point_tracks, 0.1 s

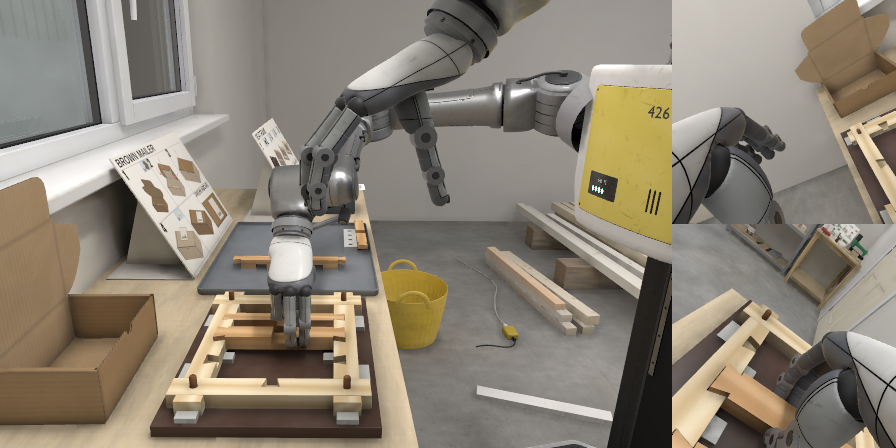R -59 169 779, -3 96 29, -1 29 -96, 26, tips 15 30 134, 26 72 135, 7 73 135, -11 46 60. L 40 -29 475, -1 95 31, 98 -6 21, 104, tips 9 10 133, 25 -112 135, 6 -113 135, -11 -113 131. Base. Camera 448, 1 -95 -31
0: (298.0, 259.2, 0.744)
1: (298.8, 323.3, 0.801)
2: (296.5, 338.0, 0.757)
3: (0.015, 0.030, 0.134)
4: (0.026, 0.072, 0.135)
5: (0.007, 0.073, 0.135)
6: (-0.011, 0.046, 0.060)
10: (381.3, 61.6, 0.438)
11: (437.0, 190.1, 0.488)
12: (313.4, 196.3, 0.462)
13: (0.009, 0.010, 0.133)
14: (0.025, -0.112, 0.135)
15: (0.006, -0.113, 0.135)
16: (-0.011, -0.113, 0.131)
base: (0.000, 0.000, 0.000)

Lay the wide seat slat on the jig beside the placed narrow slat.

0: (297.6, 260.0, 0.743)
1: (298.1, 326.3, 0.793)
2: (296.5, 336.3, 0.764)
3: (0.015, 0.055, 0.126)
4: (0.023, 0.059, 0.131)
5: (0.007, 0.060, 0.130)
10: (381.1, 61.5, 0.439)
11: (436.9, 189.9, 0.488)
12: (313.4, 196.1, 0.463)
